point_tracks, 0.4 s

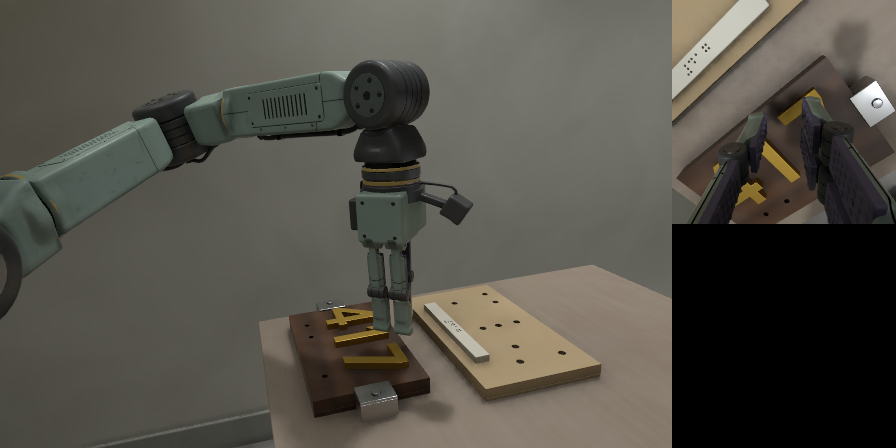R 73 101 543, 8 96 25, -46 26 -85, 27. Camera 320, -8 -96 -26
0: (391.9, 210.2, 0.512)
1: (403.8, 301.2, 0.562)
2: (390.1, 317.9, 0.523)

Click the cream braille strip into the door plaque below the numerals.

0: (424.6, 200.4, 0.546)
1: (441.9, 289.3, 0.587)
2: (412.9, 299.1, 0.566)
